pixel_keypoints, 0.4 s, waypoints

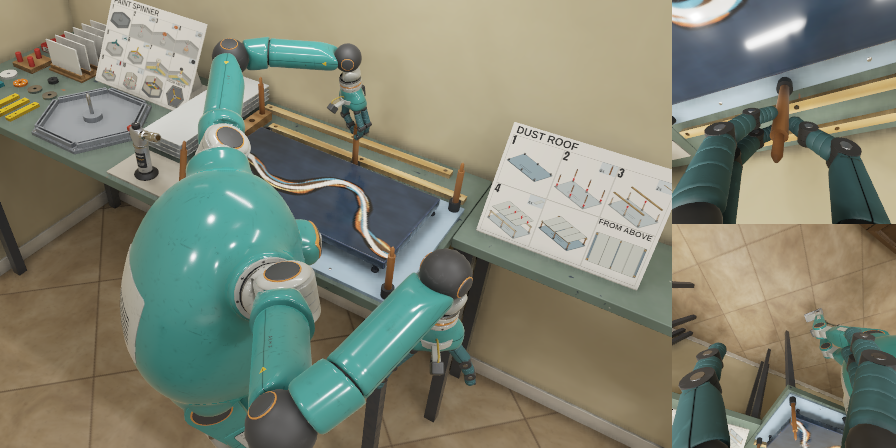R 144 247 1045, -3 76 65, -100 -3 -1, 126, tips 0 -75 146, 12 74 147, -12 74 147. L 57 -263 1827, 11 70 70, -61 -51 61, 8, tips 0 12 145, 12 -15 147, -12 -11 146. Base. Camera 2000, 3 -76 -65

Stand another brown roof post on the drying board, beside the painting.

R597653500632728500542722500i500500500m500499500 L515314505517364504521368507t500495498i500505498m500504498 B500500500
